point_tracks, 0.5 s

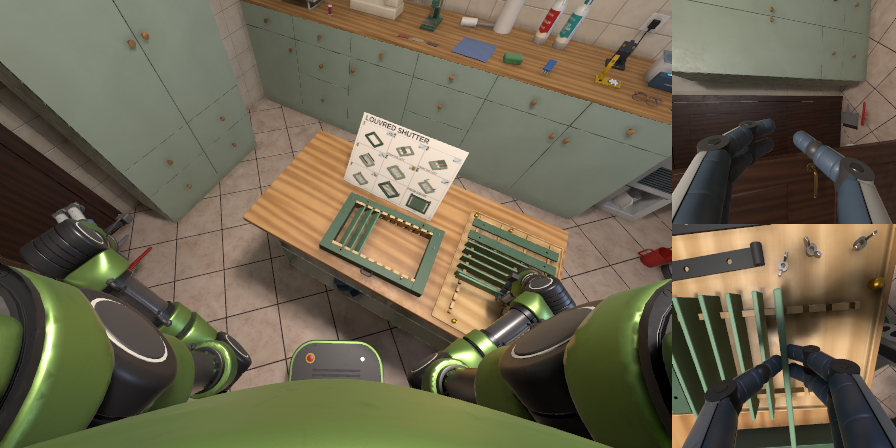R 543 228 836, 1 49 87, -49 76 -42, 0, tips 0 -8 144, 12 9 146, -12 9 146. L -583 -12 592, -71 -44 55, 16 66 74, 20, tips 0 19 146, 12 -18 147, -12 -18 147. Base. Camera 931, 0 -49 -87
0: (525.9, 282.6, 0.732)
1: (502.9, 290.4, 0.841)
2: (501.6, 296.0, 0.832)
3: (0.000, -0.008, 0.144)
4: (0.012, 0.009, 0.146)
5: (-0.012, 0.009, 0.146)
10: (91.4, 242.9, 0.526)
11: (89.1, 223.4, 0.607)
12: (73.6, 211.7, 0.578)
13: (0.000, 0.019, 0.146)
14: (0.012, -0.018, 0.147)
15: (-0.012, -0.018, 0.147)
base: (0.000, 0.000, 0.000)

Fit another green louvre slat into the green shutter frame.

0: (480.0, 260.0, 0.754)
1: (459.9, 263.2, 0.871)
2: (461.0, 269.2, 0.865)
3: (0.000, 0.019, 0.127)
4: (0.012, -0.013, 0.134)
5: (-0.012, -0.015, 0.133)
10: (91.3, 243.0, 0.527)
11: (88.9, 223.5, 0.607)
12: (73.5, 211.8, 0.578)
